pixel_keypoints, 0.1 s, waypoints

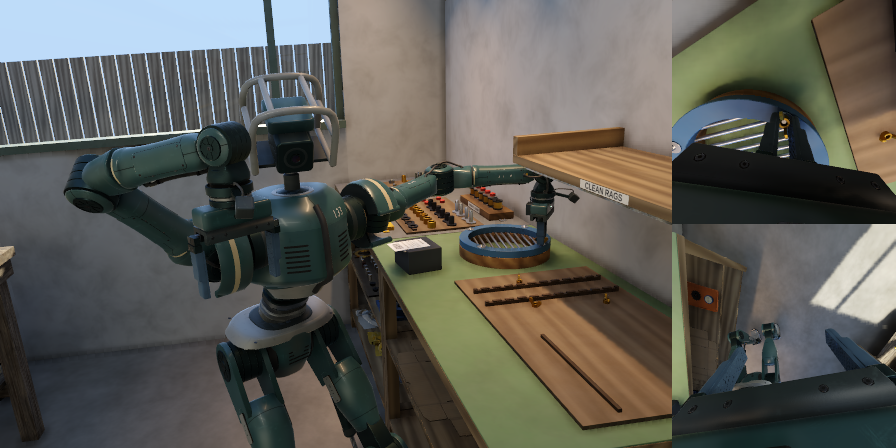R -148 85 837, 7 96 28, -80 22 -56, 110. L 624 47 1640, 8 96 28, -53 28 -80, 14. Base. Camera 623, -7 -96 -28

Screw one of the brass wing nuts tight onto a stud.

R395469500 L704465500701522506706520493
